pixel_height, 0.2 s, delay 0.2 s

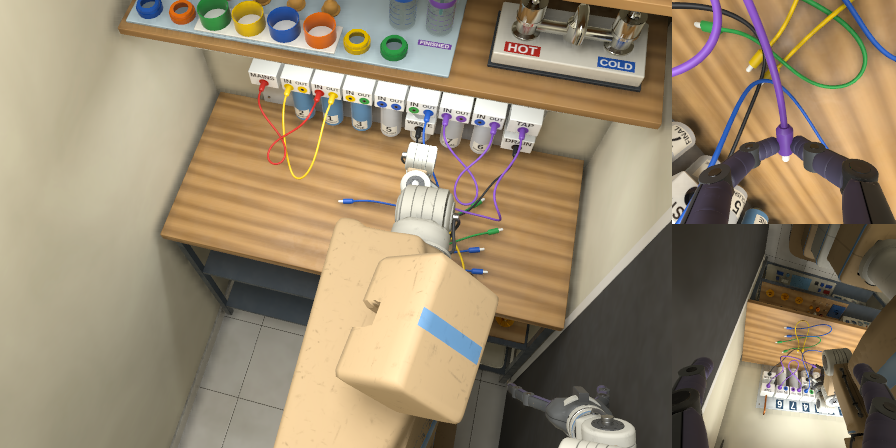R 309 1085 200, 2 87 49, -100 0 4, 126, tips 0 -74 146, 0 74 147. L 133 1483 813, 3 98 21, -69 18 -70, 8, tips 0 13 145, 0 -11 146. Base. Camera 1622, -5 90 43, 100 6 0

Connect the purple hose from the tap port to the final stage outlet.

R557389536t500500500 L434167218516559511492t500475486i500534478 B500500500
